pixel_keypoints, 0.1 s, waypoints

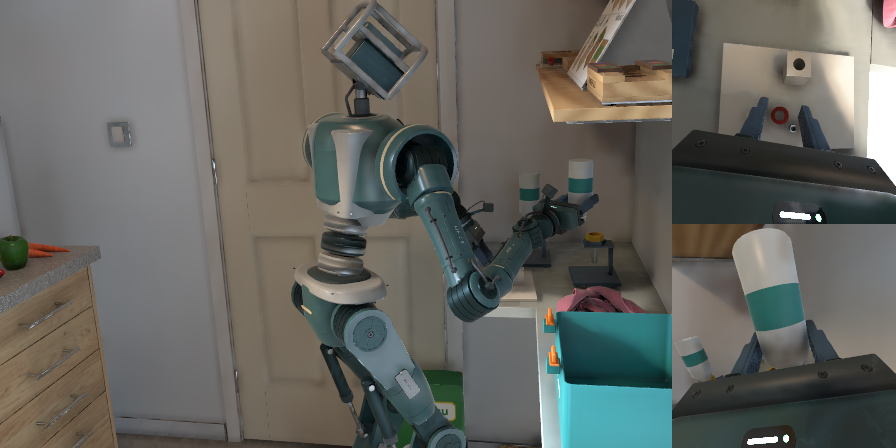R 601 -64 1804, 77 -43 48, 59 16 -79, 55. L 420 110 1997, 59 81 0, -34 25 -91, 42. Base. Camera 675, -6 -97 -24

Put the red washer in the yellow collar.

R713491499732456498756462502 L628508498652567503654559500 B500500500
